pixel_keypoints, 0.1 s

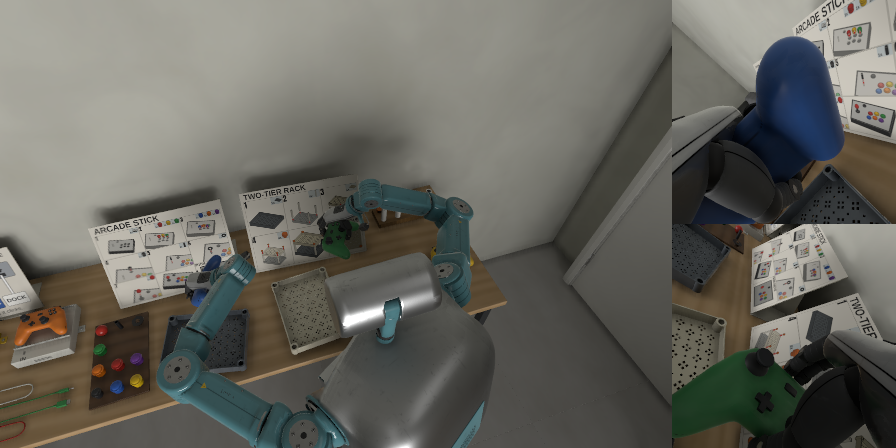R 1 35 1291, 3 66 75, -97 -17 20, 61, tips 15 9 124, 21 85 125, 4 86 125. L -398 210 1172, -23 62 75, 97 21 12, 0, tips 16 -41 121, 22 -52 122, 5 -49 121. Base. Camera 1207, -3 -66 -75

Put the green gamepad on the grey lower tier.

R498477500509517501489511498t501525497i500483499m501490499 L365571499369605499363603499t500484494i497518490m499501499 B502515541
